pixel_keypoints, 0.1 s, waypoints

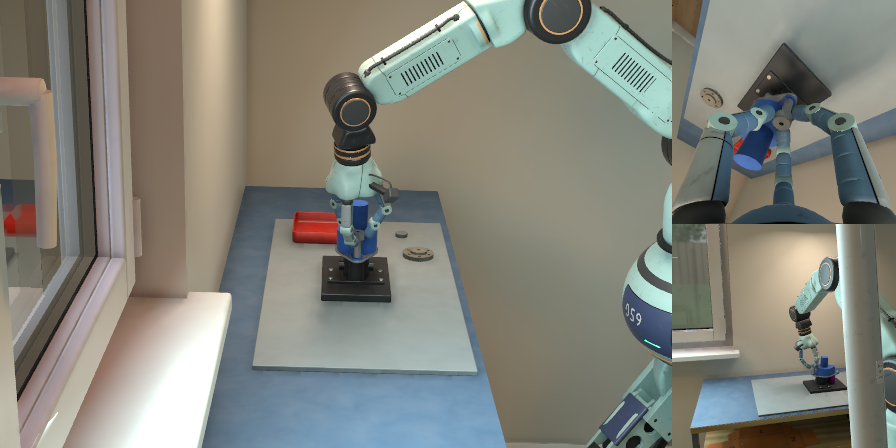R 36 15 1905, 6 83 56, -98 16 -14, 23, tips 0 -21 147, 17 10 146, -16 8 147. Base. Camera 781, 3 -94 -34

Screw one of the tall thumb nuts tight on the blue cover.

R526422499529505504513516495t500505500i496498500m504499500 B500500500
